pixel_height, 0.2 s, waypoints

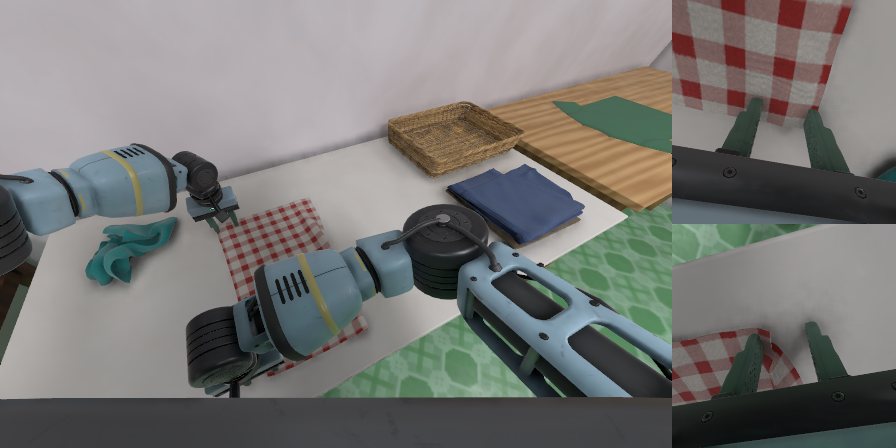R -145 530 75, 0 100 0, -90 0 -43, 43. L -321 530 443, -5 99 10, -90 0 -43, 42. Base. Head 0 50. Camera 545, 0 77 64, 100 0 0

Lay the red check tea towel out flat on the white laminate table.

R257372015500500500499 L223224015500500500500 B500500500
